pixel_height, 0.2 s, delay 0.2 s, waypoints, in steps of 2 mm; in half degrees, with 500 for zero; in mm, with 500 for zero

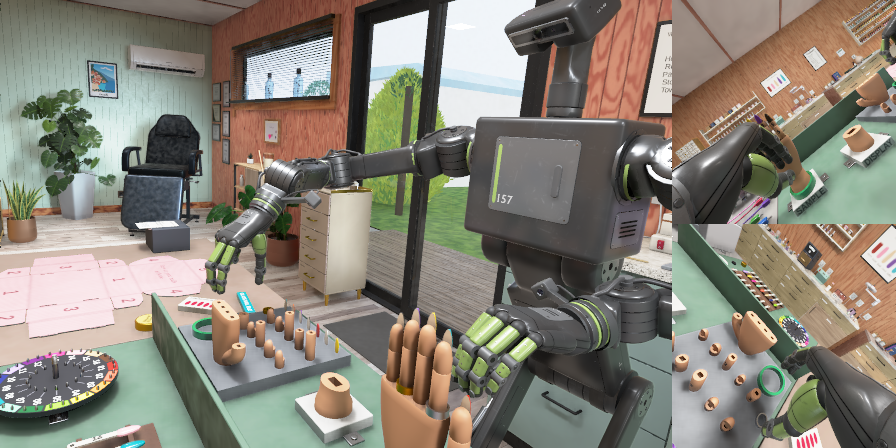R -164 292 791, -6 100 -6, -64 -8 -77, 79, tips 15 -1 125, 24 94 125, 6 93 125, -10 40 66, -21 39 59. L 172 278 467, -63 75 -20, 71 66 24, 8, tips 15 -36 124, 21 -58 125, 4 -58 125, -12 -58 122, -28 -60 109. Camera 1218, 1 21 98, 100 -6 0

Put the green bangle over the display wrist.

R211304446506496496501t500500500i500501500m500501500r500500500l500500500 L469379470501500498499t500500500i500500500m500500501r500499500
